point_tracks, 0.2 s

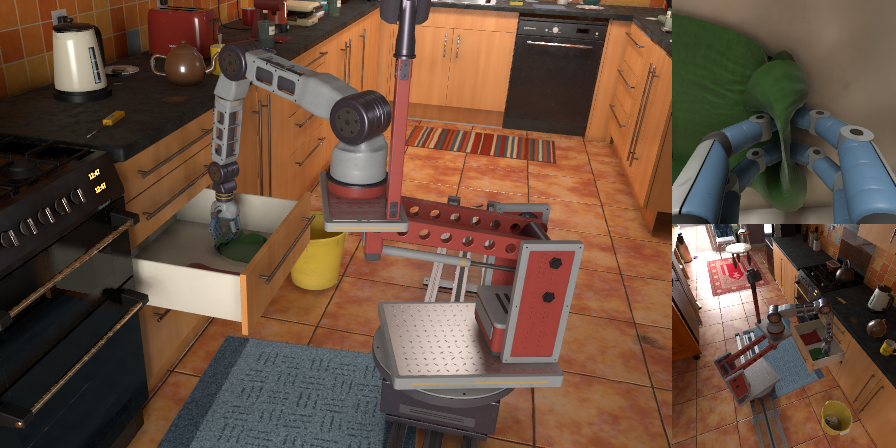R -375 52 2168, -5 90 44, -96 -16 22, 1, tips 18 -5 145, 18 11 145, -18 10 143, -18 -7 143. Base. Camera 1463, 3 -90 -44
0: (224.0, 206.1, 2.116)
1: (227.8, 238.7, 2.166)
2: (222.1, 237.7, 2.171)
3: (0.018, -0.005, 0.145)
4: (0.018, 0.011, 0.145)
5: (-0.018, 0.010, 0.143)
6: (-0.018, -0.007, 0.143)
base: (0.000, 0.000, 0.000)

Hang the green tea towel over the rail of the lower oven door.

0: (224.2, 196.0, 2.099)
1: (227.9, 228.9, 2.150)
2: (222.4, 228.0, 2.154)
3: (0.018, 0.022, 0.127)
4: (0.018, -0.027, 0.119)
5: (-0.018, -0.022, 0.123)
6: (-0.018, 0.025, 0.121)
